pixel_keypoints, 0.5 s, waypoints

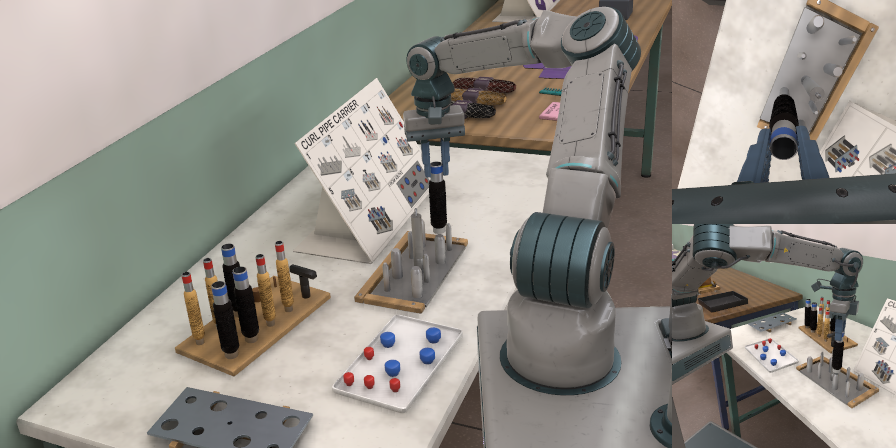R 197 -108 1665, 10 88 46, -99 11 1, 23. Base. Camera 906, -10 -88 -46

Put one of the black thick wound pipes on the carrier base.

R597364513608447513591450513 B500500500
